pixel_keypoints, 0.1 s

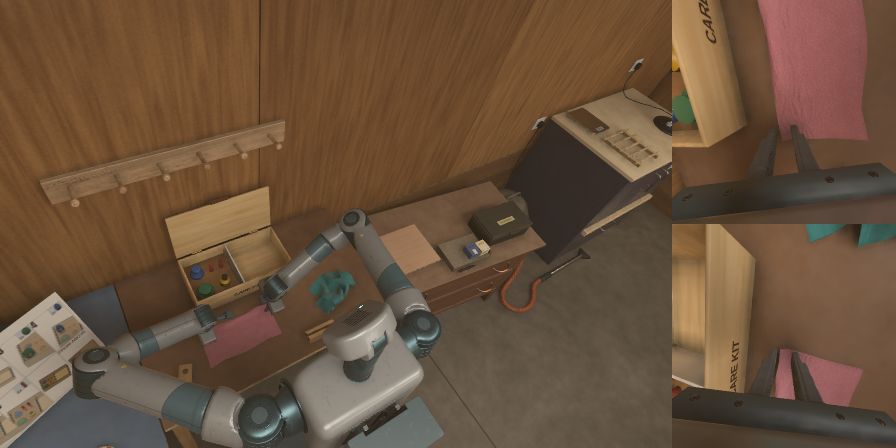R -274 316 1658, -28 40 87, 46 86 -25, 26. L -487 398 1553, -28 40 87, 46 85 -25, 26. Base. Camera 1537, 14 -62 -77

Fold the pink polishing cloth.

R432599502 L364643501366661502361645501 B500500500
